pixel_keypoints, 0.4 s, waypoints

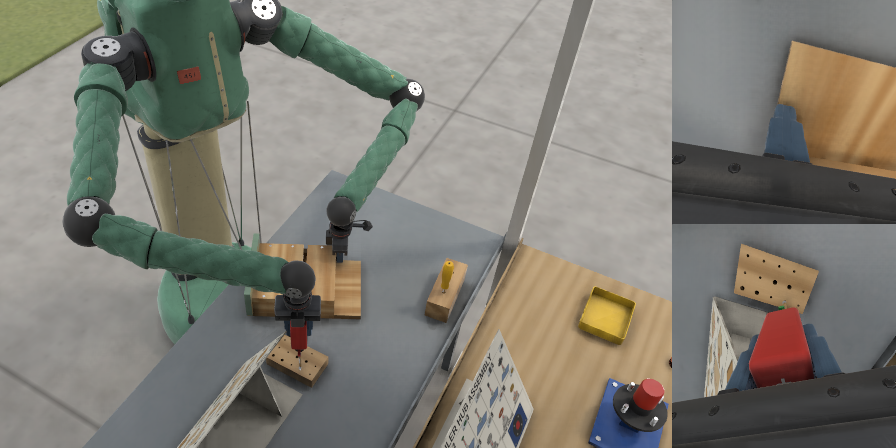R -95 272 1696, -2 69 73, 100 1 1, 42. L 12 109 2114, -2 71 71, -3 71 -71, 0. Base. Camera 1612, 2 -71 -71

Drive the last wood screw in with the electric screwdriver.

R461617504452658503472659503 L504511500503553500503546500 B500500500
